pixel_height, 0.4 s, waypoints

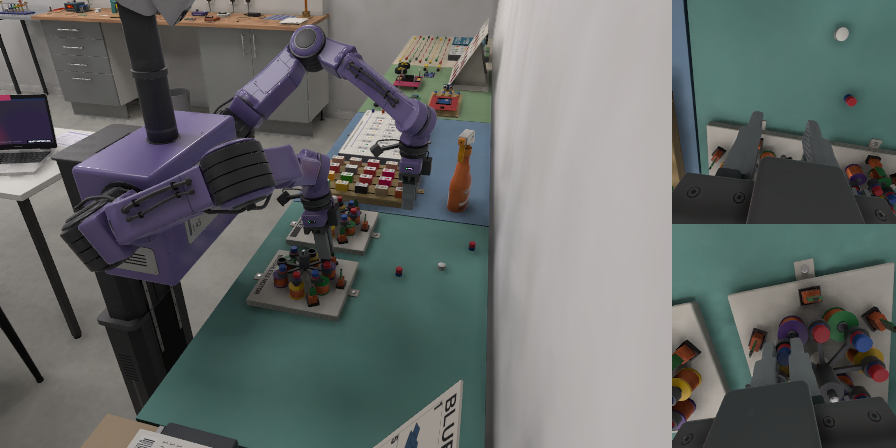R -30 651 927, 13 99 -4, -27 0 -96, 15. L 178 586 1055, 0 100 0, -27 0 -96, 44. Base. Camera 732, 0 53 85, 100 1 0

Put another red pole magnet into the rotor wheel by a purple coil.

R325252074500500500485 L408199146500500500500 B500500500
